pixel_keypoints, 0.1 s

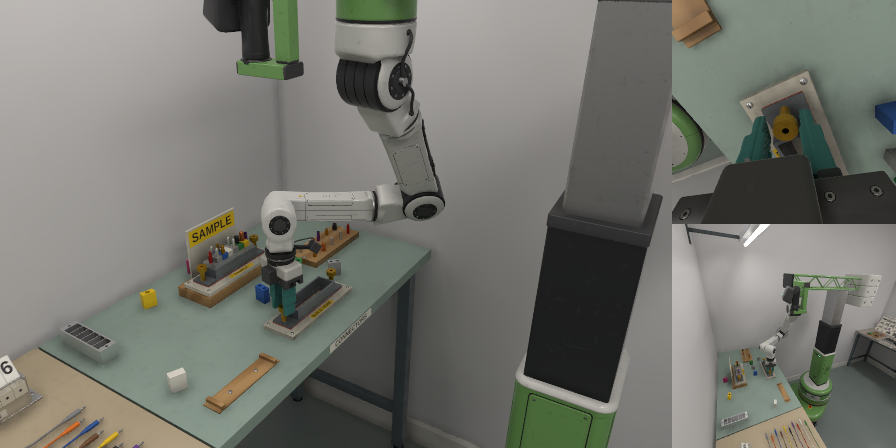R -123 191 1353, 1 90 43, -68 -31 67, 32. Base. Camera 1614, -1 -90 -43

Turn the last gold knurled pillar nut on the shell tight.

R445553501457623507437616494 B500500500
